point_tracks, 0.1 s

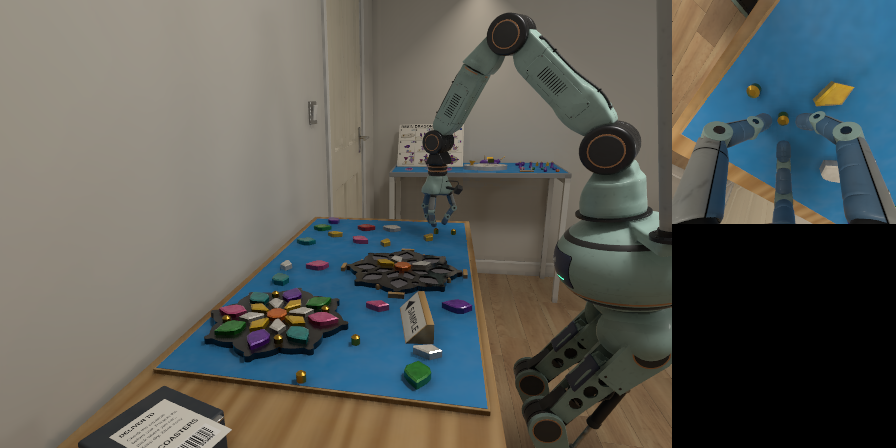R 322 -10 1432, 3 96 26, -100 4 -2, 33, tips 0 -24 147, 21 12 146, -21 12 146. Base. Camera 433, -3 -96 -26
0: (436.2, 182.9, 1.401)
1: (443.4, 219.4, 1.433)
2: (427.1, 220.1, 1.432)
3: (0.000, -0.024, 0.147)
4: (0.021, 0.012, 0.146)
5: (-0.021, 0.012, 0.146)
base: (0.000, 0.000, 0.000)

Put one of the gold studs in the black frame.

0: (436.2, 184.7, 1.402)
1: (442.0, 221.3, 1.434)
2: (428.5, 221.8, 1.434)
3: (0.000, -0.019, 0.147)
4: (0.017, 0.010, 0.146)
5: (-0.017, 0.010, 0.146)
